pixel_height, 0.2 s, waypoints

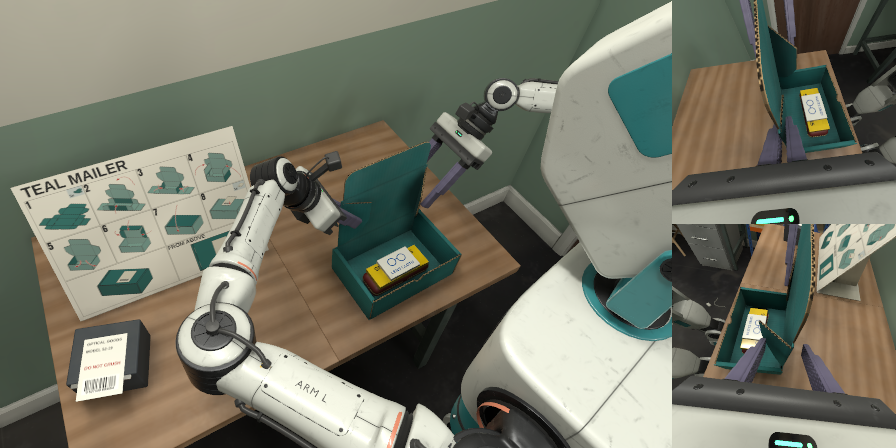R 209 728 684, -55 77 -32, -50 0 86, 66. L 65 729 598, 55 77 32, 51 0 -86, 8. Base. Camera 890, 3 78 63, 100 -4 0

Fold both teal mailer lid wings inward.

R412191162499500501460 L352218161500500500493 B500500500
